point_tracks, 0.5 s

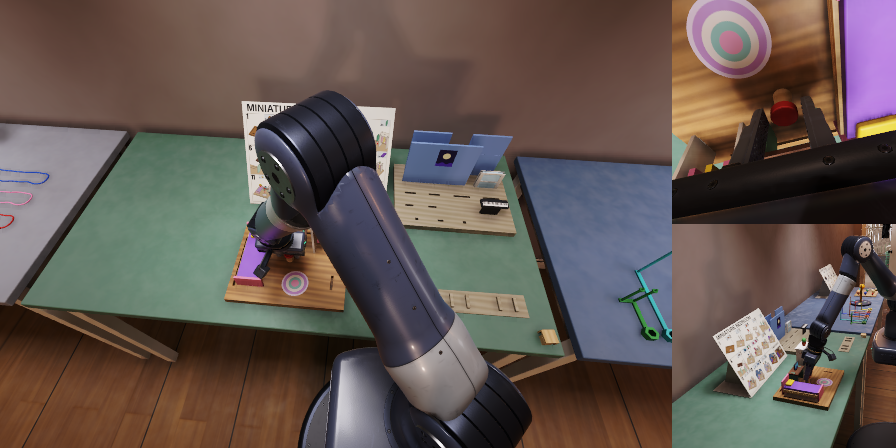R -126 76 834, 2 35 94, -100 -8 5, 37. Base. Head 5 55. Camera 787, 0 -57 -82
0: (278.7, 238.1, 0.722)
1: (298.0, 252.9, 0.833)
2: (276.6, 251.1, 0.836)
base: (0.000, 0.000, 0.000)
head: (0.095, 0.964)

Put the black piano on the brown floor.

0: (294.4, 230.7, 0.669)
1: (311.9, 247.3, 0.780)
2: (288.7, 247.0, 0.781)
